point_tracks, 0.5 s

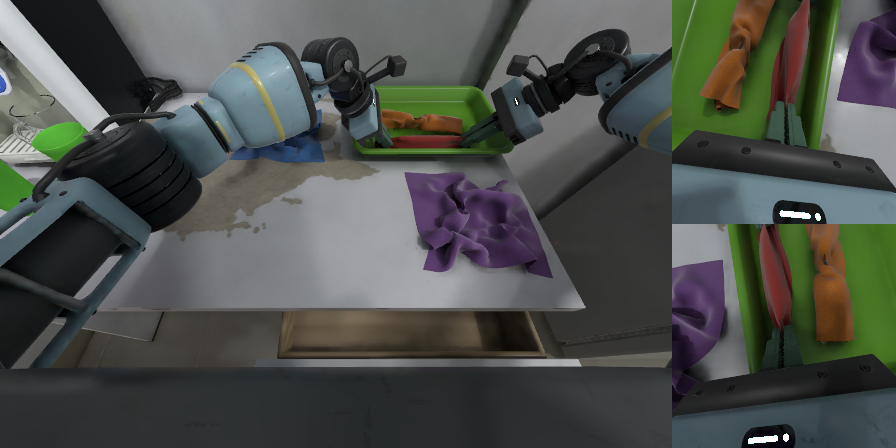R 289 -186 533, -59 31 75, 0 -93 38, 4. L 112 -186 533, 58 30 75, 1 93 -38, 3. Base. Head 0 57. Camera 497, 0 -54 -84
0: (529.3, 102.3, 0.443)
1: (466.0, 143.5, 0.528)
2: (463.7, 135.1, 0.537)
10: (357.5, 102.8, 0.443)
11: (385.6, 143.5, 0.529)
12: (384.8, 135.4, 0.537)
base: (0.000, 0.000, 0.000)
head: (-0.002, 1.001)

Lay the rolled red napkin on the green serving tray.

0: (527.6, 101.3, 0.446)
1: (465.6, 143.8, 0.530)
2: (463.0, 135.3, 0.540)
10: (356.7, 102.0, 0.446)
11: (385.0, 143.9, 0.530)
12: (384.0, 135.5, 0.540)
head: (-0.004, 0.999)
